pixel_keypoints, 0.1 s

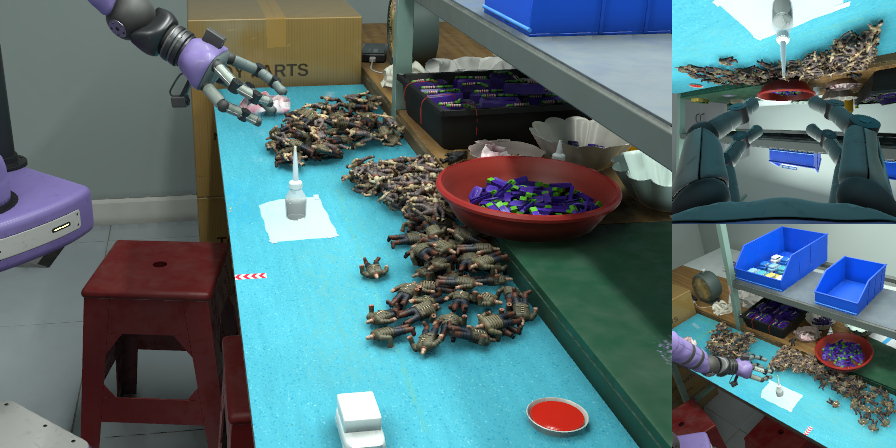R -108 -187 1424, 84 54 0, 24 -37 90, 55, tips 18 -36 146, 18 35 146, -18 35 146, -18 -35 146. Camera 520, 1 -93 -38

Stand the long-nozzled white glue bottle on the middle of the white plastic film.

R359238496415310495431292498t500500500i500500500m500500500r500500500
